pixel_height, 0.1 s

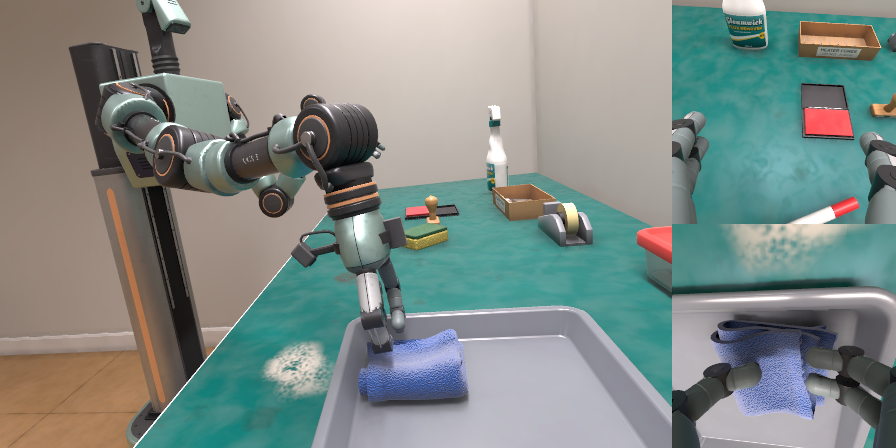R 27 243 445, 13 98 -16, 18 14 97, 33, tips 0 -26 129, 12 24 130, -12 24 130. L 112 100 1327, 73 67 -12, -16 0 -99, 126, tips 0 75 145, 12 -74 147, -12 -74 147. Camera 282, -3 22 97, 99 13 0

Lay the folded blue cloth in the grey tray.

R389349028500499501500t500500500i500500500m500500500 L376151182
